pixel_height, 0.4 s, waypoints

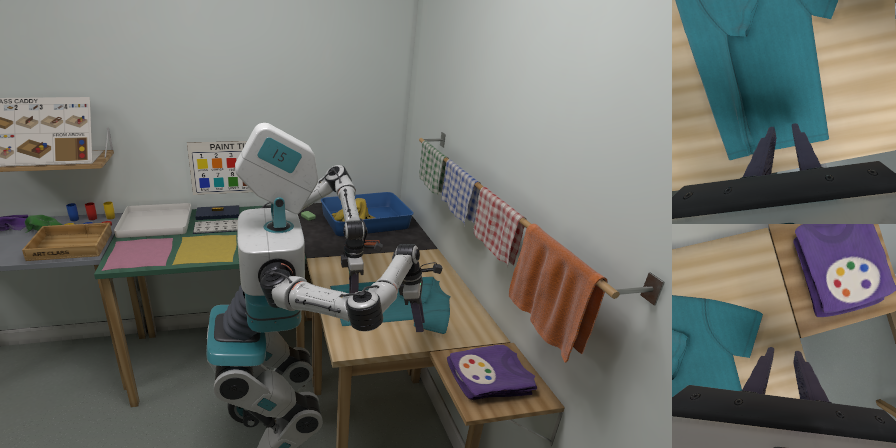R 298 949 1216, 24 97 -6, -24 0 -97, 37. L 86 956 1390, 3 100 1, 12 0 -99, 30. Base. Camera 1024, 1 44 90, 100 -2 0

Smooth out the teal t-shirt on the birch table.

R431320045498513491500 L347309041499494503500 B500500500
